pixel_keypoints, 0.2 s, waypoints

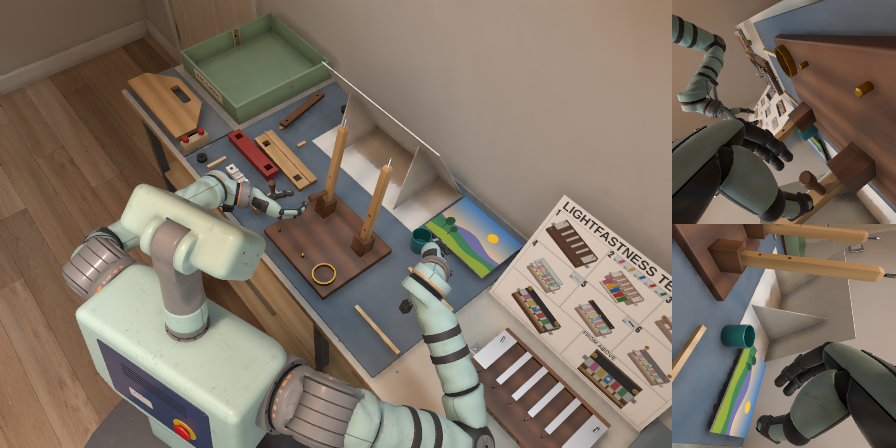R 238 85 1209, 59 26 76, -23 -85 47, 33, tips 13 17 104, 18 62 106, 3 62 105. L -98 -57 1363, 74 -28 62, -62 -64 45, 37, tips 13 -15 105, 18 -64 106, 3 -64 105. Base. Camera 1192, 1 -58 -81

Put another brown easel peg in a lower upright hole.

R581538501612571502605543500t500499501i500500500m500500500 L418412491436425516451448514t500501500i500499500m500500500 B500500500
